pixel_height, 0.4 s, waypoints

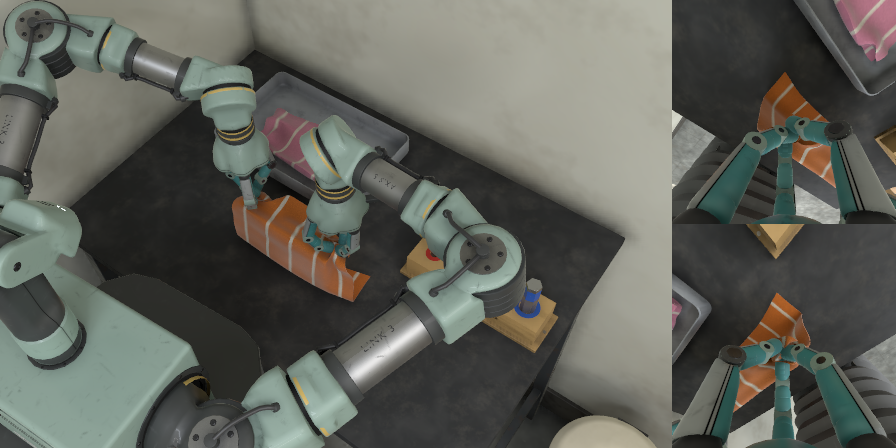R -46 1022 692, 0 100 0, -38 0 -93, 6, tips 0 -11 146, -1 4 145, -16 7 143. L -202 1020 812, 0 100 0, 79 0 61, 13, tips 0 11 144, -11 4 140, -19 -9 143. Base. Camera 1153, -4 81 58, 100 5 0

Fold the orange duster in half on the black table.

R323280087500500500498t500514492i484486487m510496495 L234224088499500501487t500491495i494505494m511504495 B500501500
